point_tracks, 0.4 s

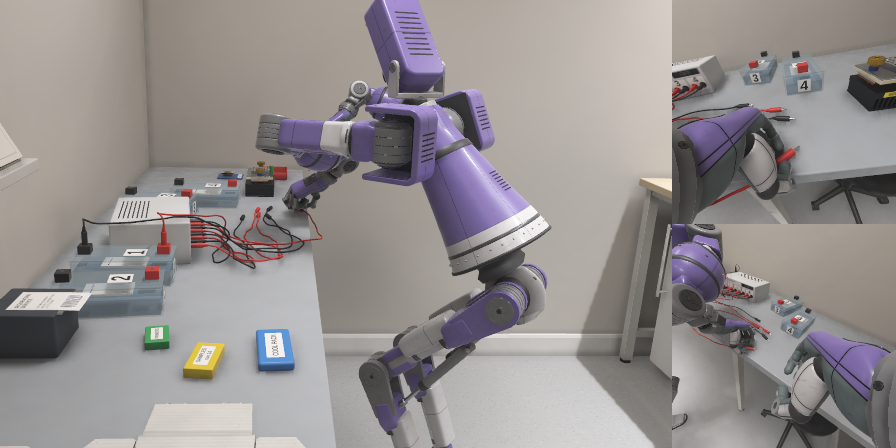R -3 -233 2177, 8 100 -6, -94 6 -33, 10, tips 17 29 107, 18 65 108, 7 44 74, -10 40 66. L -109 -42 2031, -15 77 62, 95 -5 30, 10, tips 17 -29 106, 18 -65 108, 7 -43 74, -10 -40 66. Base. Camera 518, 4 -96 -27
0: (331.2, 113.5, 2.185)
1: (338.5, 150.2, 2.182)
2: (329.8, 150.4, 2.173)
3: (0.017, 0.029, 0.107)
4: (0.018, 0.065, 0.108)
5: (0.007, 0.044, 0.074)
6: (-0.010, 0.040, 0.066)
10: (303.7, 176.5, 1.957)
11: (303.5, 208.9, 2.036)
12: (293.9, 209.3, 2.027)
13: (0.017, -0.029, 0.106)
14: (0.018, -0.065, 0.108)
15: (0.007, -0.043, 0.074)
16: (-0.010, -0.040, 0.066)
base: (0.000, 0.000, 0.000)

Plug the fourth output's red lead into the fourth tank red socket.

0: (331.3, 113.5, 2.185)
1: (338.6, 150.2, 2.182)
2: (329.9, 150.4, 2.172)
4: (0.018, 0.064, 0.108)
10: (303.8, 179.5, 1.961)
11: (303.2, 211.5, 2.039)
12: (294.1, 211.9, 2.031)
13: (0.017, -0.032, 0.106)
14: (0.018, -0.062, 0.108)
16: (-0.010, -0.040, 0.065)
